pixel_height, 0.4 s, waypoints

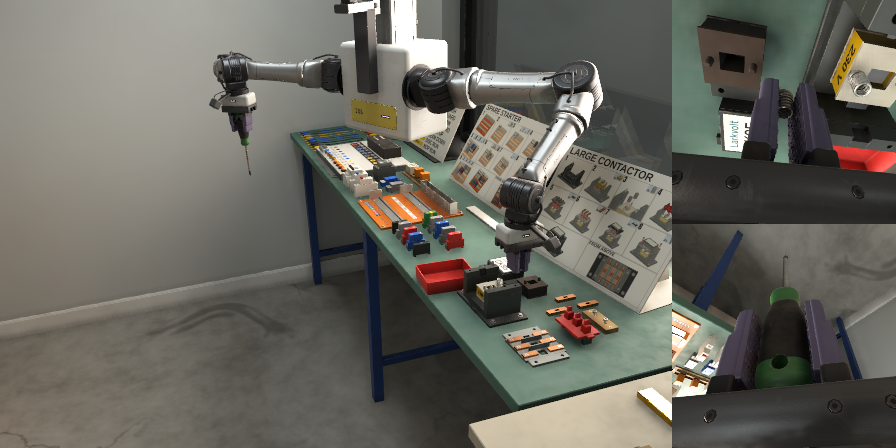R -323 448 1811, 0 100 0, -92 0 38, 31. L 378 676 1236, 0 100 0, -96 0 -27, 12. Base. Camera 763, -3 40 92, 100 7 0

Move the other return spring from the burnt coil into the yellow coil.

R241126316500500500469 L489261116500500500488 B500500500
